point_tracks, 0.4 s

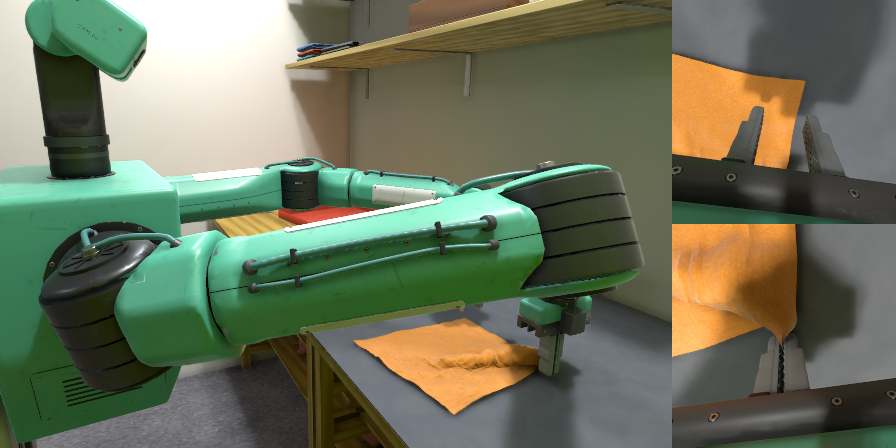R 351 234 772, 1 97 25, 91 -11 40, 3. L 270 160 950, 1 97 24, 91 -11 41, 38. Base. Camera 443, 0 -97 -25
0: (555.3, 297.0, 0.743)
1: (542.8, 366.2, 0.768)
2: (552.7, 363.0, 0.777)
10: (471.4, 245.0, 0.921)
11: (478.9, 299.1, 0.962)
12: (456.1, 304.2, 0.939)
base: (0.000, 0.000, 0.000)

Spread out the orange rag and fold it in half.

0: (555.2, 297.0, 0.743)
1: (543.3, 366.0, 0.769)
2: (552.1, 363.2, 0.777)
10: (472.3, 256.6, 0.931)
11: (479.1, 309.9, 0.972)
12: (456.6, 314.9, 0.948)
